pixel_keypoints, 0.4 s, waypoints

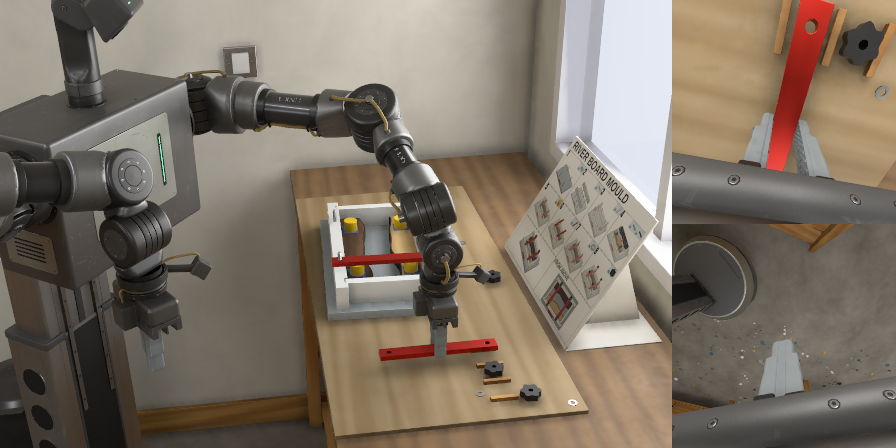R -262 198 1327, 3 89 46, 63 34 -70, 0. L 189 225 1698, 4 89 45, 11 45 -89, 24. Base. Camera 1904, -4 -89 -45

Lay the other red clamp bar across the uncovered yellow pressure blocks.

R308596500315697501323708499 L602527474602618481600610469 B500500500
